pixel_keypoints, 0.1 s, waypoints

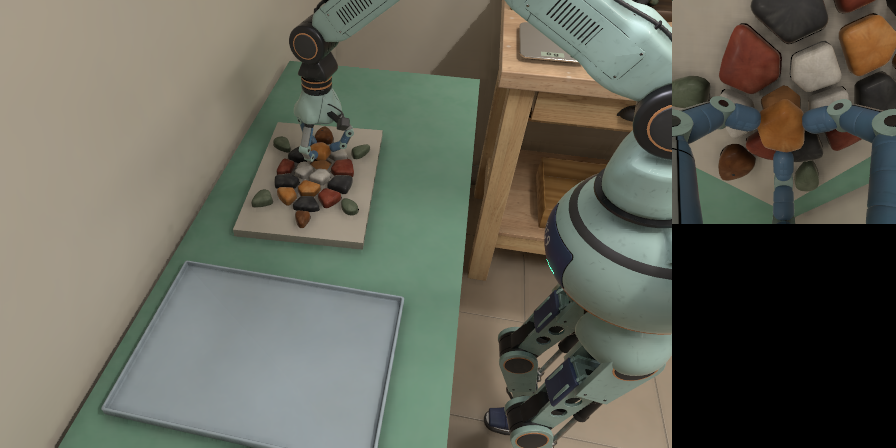R -36 -155 1197, 1 73 68, -100 6 -5, 37, tips 0 -29 133, 22 12 132, -23 13 132. Base. Camera 765, -1 -72 -69

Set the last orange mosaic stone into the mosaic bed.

R480327509493399509472400509t500505497i487497493m511495493 B500500500
